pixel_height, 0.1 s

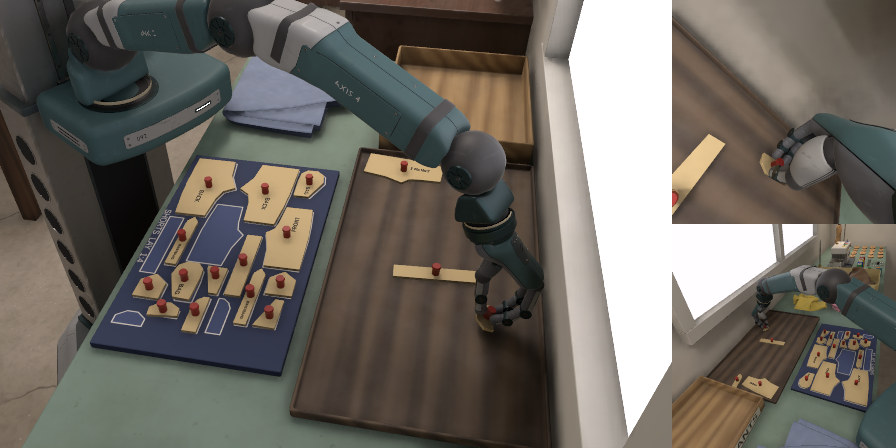R 213 701 594, -28 96 -6, 92 25 -31, 8, tips 15 36 124, 24 59 125, 7 58 125. Base. Camera 738, 0 67 74, 100 0 0

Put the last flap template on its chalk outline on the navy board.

R487297062500502500499t500501500i500499500m500499500 B500500500
